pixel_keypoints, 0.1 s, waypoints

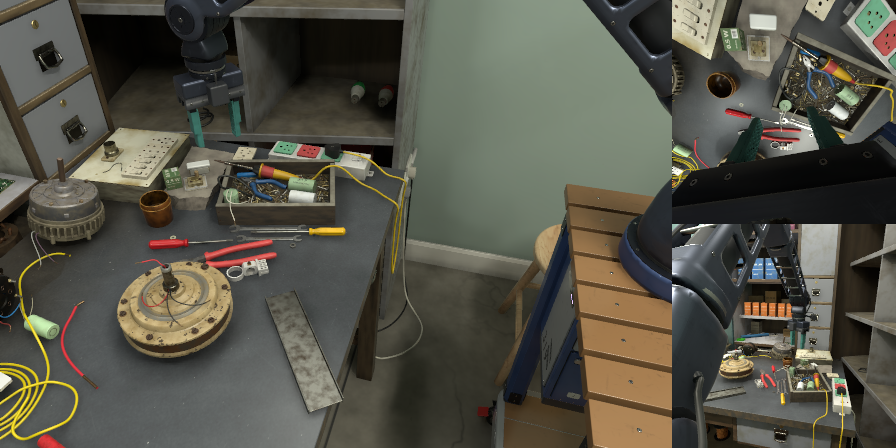R -222 -168 981, 0 78 63, 83 -35 43, 62. Camera 674, 0 -77 -64

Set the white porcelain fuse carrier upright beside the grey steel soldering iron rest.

R354283605344370604384358593
